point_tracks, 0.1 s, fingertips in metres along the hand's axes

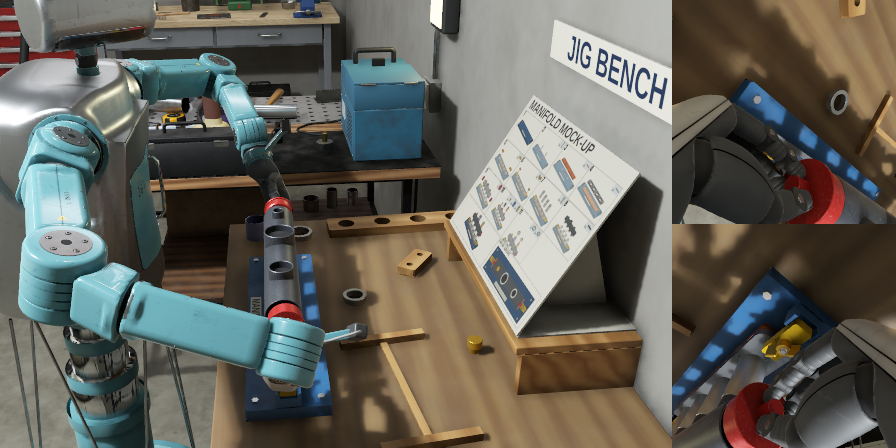R -73 158 1017, -11 -43 90, -16 90 41, 5, tips 16 34 124, 22 58 126, 4 52 125. L -117 -34 1417, 10 42 -90, -35 -83 -43, 5, tips 17 -35 124, 23 -58 125, 5 -52 125. Base. Camera 713, -1 -90 -43
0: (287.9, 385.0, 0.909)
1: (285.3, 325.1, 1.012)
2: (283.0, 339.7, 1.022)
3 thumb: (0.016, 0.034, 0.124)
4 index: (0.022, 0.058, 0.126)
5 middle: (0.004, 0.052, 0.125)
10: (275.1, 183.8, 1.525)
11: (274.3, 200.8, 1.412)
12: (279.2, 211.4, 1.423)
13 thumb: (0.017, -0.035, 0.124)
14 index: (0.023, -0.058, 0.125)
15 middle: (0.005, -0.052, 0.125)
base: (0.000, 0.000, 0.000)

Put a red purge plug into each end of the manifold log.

0: (288.0, 382.9, 0.911)
1: (285.2, 325.0, 1.015)
2: (283.4, 336.6, 1.023)
3 thumb: (0.017, 0.052, 0.118)
4 index: (0.020, 0.040, 0.119)
5 middle: (0.004, 0.049, 0.124)
10: (275.1, 183.7, 1.525)
11: (274.7, 201.8, 1.413)
12: (278.6, 210.2, 1.421)
13 thumb: (0.021, -0.054, 0.117)
14 index: (0.020, -0.040, 0.118)
15 middle: (0.005, -0.049, 0.124)
